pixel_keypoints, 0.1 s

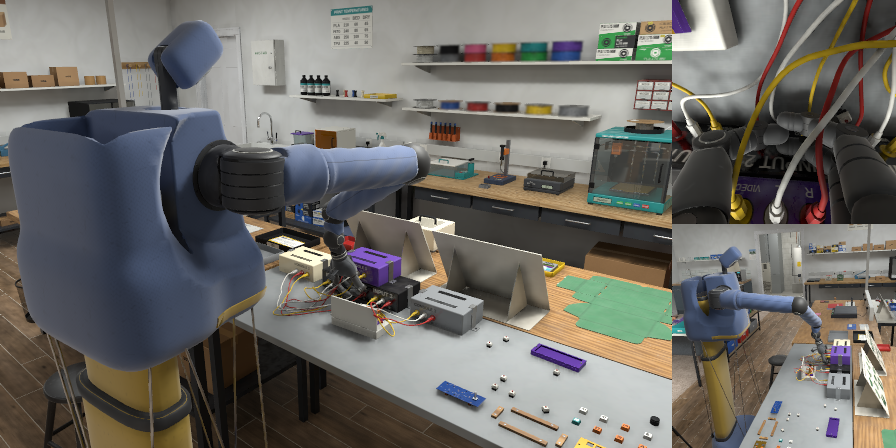R 62 268 2017, 26 83 50, -74 -16 66, 0, tips 0 -6 156, 15 1 160, -15 2 156. Base. Camera 890, -1 -95 -30

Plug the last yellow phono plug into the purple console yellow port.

R507566500517604500513602500t500498500i500505498m500506502 B500500500
